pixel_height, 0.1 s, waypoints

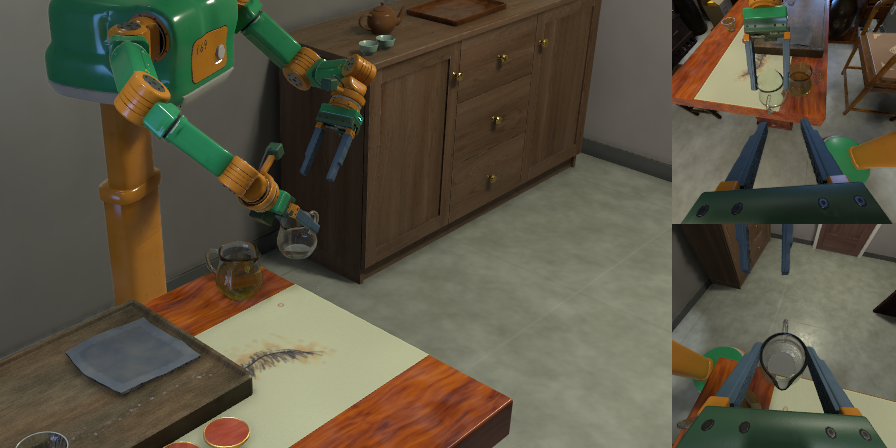R -63 865 1633, 41 69 59, 83 -1 -56, 62. L -27 819 1755, -35 69 -63, -88 0 48, 48. Camera 1002, 0 47 88, 100 -1 0

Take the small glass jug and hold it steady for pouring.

R291211142498492501490 L314191149504502496500
